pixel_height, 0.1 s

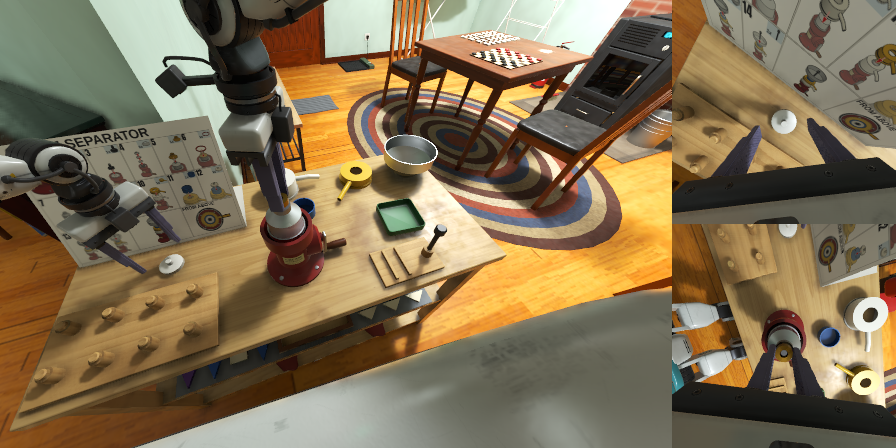R -106 295 296, 0 100 0, 7 0 100, 30. L -431 464 282, 0 100 0, 44 0 90, 85. Base. Head -15 52. Camera 520, 0 78 62, 100 0 0

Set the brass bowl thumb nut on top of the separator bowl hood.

R278196226501500500512 L156251056
